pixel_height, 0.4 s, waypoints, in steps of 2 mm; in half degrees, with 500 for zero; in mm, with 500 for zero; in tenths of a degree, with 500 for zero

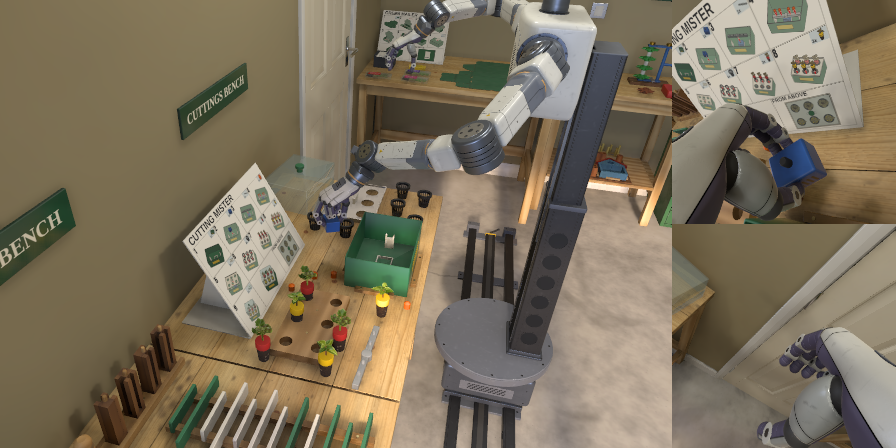R 253 586 1975, 0 100 0, -97 0 26, 65, tips 14 7 125, 21 87 125, 4 87 125, -12 88 122, -27 88 109. L 8 822 1296, -1 100 0, 97 1 25, 35, tips 15 -23 124, 24 -72 125, 7 -73 125, -10 -41 58, -21 -40 52. Base. Camera 1771, 1 54 84, 100 -2 0

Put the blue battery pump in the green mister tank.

R400067593500500500500t500500500m500500500r500500500l500502500 L363218480501534500485t501482496i499509498m500509498r499498499l500499499
